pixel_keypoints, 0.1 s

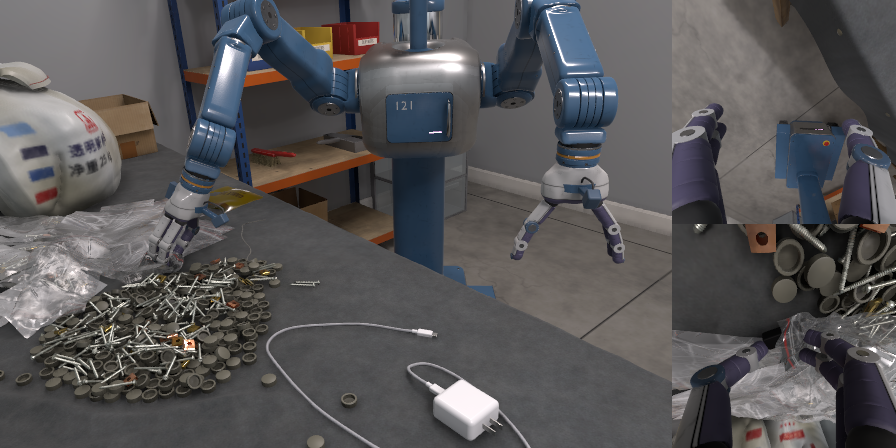R -315 56 1001, -41 84 34, -30 23 -93, 36, tips 0 -26 145, 12 28 147, -12 24 147. L 366 43 838, 7 91 40, -99 1 15, 126, tips 0 75 145, 12 -74 147, -12 -74 147. Camera 450, -7 -92 -40

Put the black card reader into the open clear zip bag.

R358458514343536504324543497t500496500i500501500m500504500 L736432500680539500776539500
